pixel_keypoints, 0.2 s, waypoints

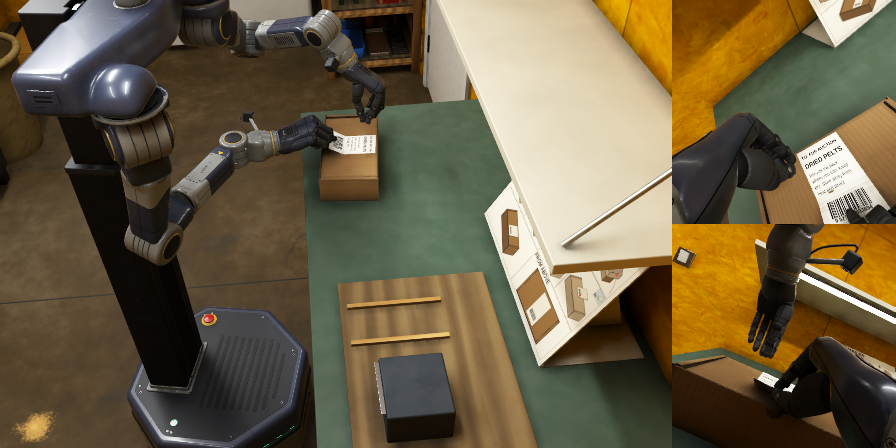R -11 -205 1645, 76 21 61, 60 -57 -55, 0, tips 16 38 124, 17 49 125, 6 45 65, -10 42 58, -22 41 52. L 74 -259 1651, -4 79 61, -100 -6 1, 0, tips 15 -40 125, 21 -51 126, 4 -51 125, -12 -51 122, -28 -53 109. Base. Camera 1870, -5 -74 -67

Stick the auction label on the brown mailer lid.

R455350501492377501497369501t502508498i501496498m500500500r500500500l501500499 L533270501525339500533340500t500494497i499504498m500502499r500500500l500499500 B500500500
